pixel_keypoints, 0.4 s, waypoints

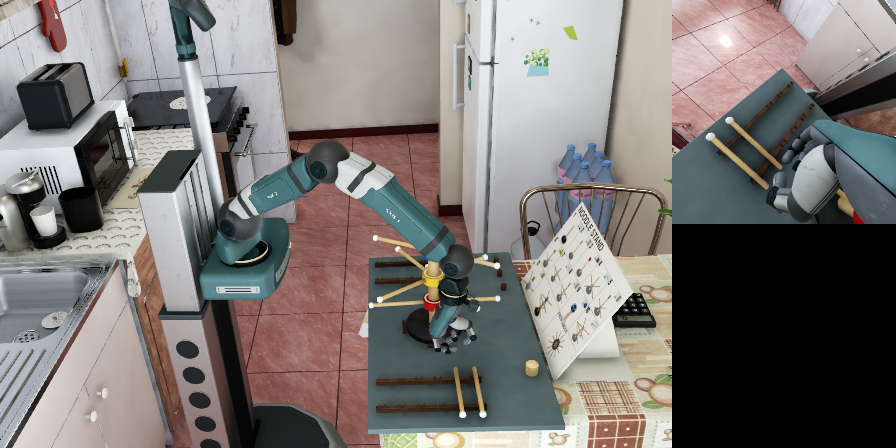R 296 288 1590, 60 69 40, -80 50 35, 7, tips 18 31 106, 18 63 107, 7 43 74. Base. Camera 1192, -8 -87 -50

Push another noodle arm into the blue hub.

R590694496628736491616746493t500499500i500501500m500500500 B500500500
